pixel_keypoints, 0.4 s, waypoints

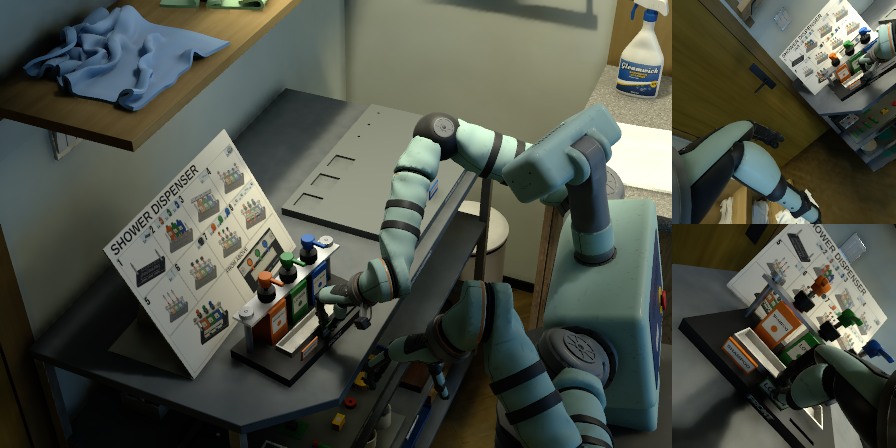R -13 190 1853, -10 74 66, -83 -43 35, 0, tips 12 34 104, 18 45 106, 4 45 106. L 101 225 1360, 2 79 61, 96 16 -25, 81, tips 13 10 103, 18 -89 104, 3 -90 105. Base. Camera 1329, -2 -79 -61

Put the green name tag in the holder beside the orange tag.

R499582500497653500487643501t500496499i500505499m498505499 L573646500 B500500500
